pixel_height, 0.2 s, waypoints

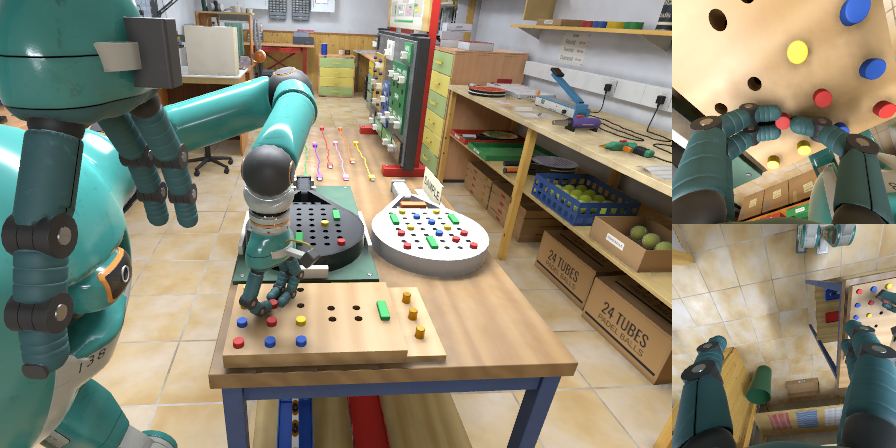R -123 136 221, 0 100 0, 4 0 100, 126, tips 0 -75 146, 12 74 147, -12 74 147. L -87 431 561, 0 100 0, -54 0 -84, 8, tips 0 14 129, 12 -11 131, -12 -10 131. Base. Camera 445, 2 44 90, 100 -4 0

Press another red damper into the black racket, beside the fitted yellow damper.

R124256309 L272305014500500500492t500494497i500503497m500502497 B500500500
